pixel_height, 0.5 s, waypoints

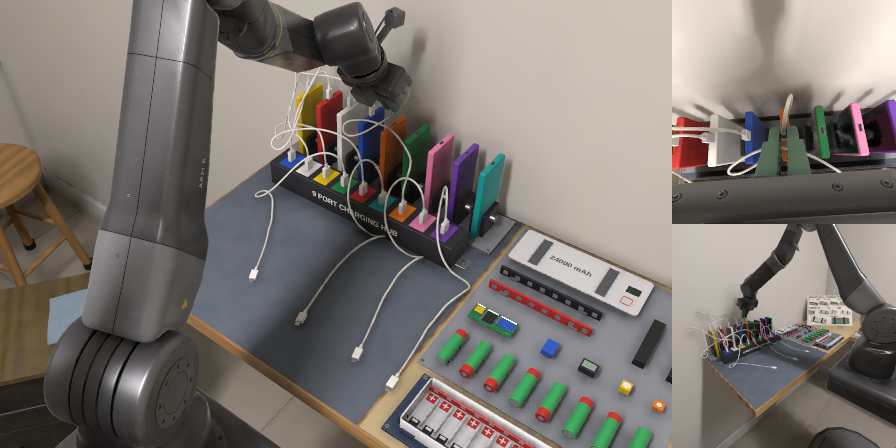R 86 632 1004, 35 82 46, 79 0 -61, 6. Base. Camera 836, -1 67 74, 100 2 0

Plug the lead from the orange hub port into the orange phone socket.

R391109189500500500494 B500500500
